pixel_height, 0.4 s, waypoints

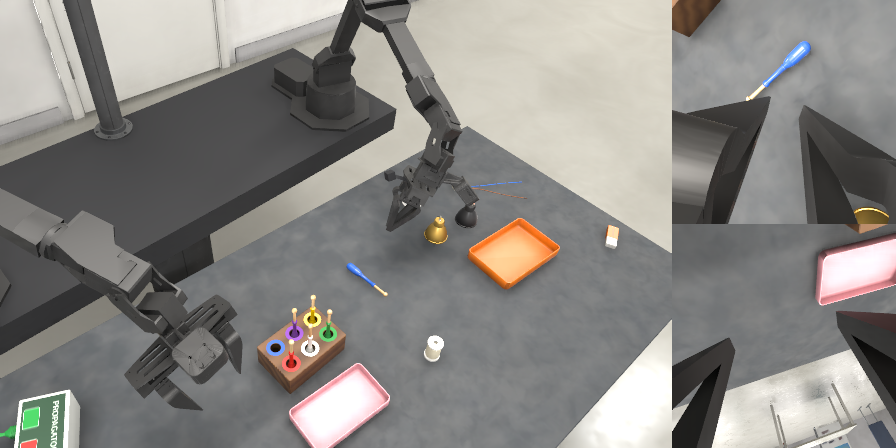R -124 696 362, 43 89 -18, 67 -18 72, 66. L 150 744 730, -39 85 -35, 10 42 90, 20. Camera 855, 4 72 70, 100 -6 0

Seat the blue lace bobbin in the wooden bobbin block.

R216385157501500501499 L389256075496547477500
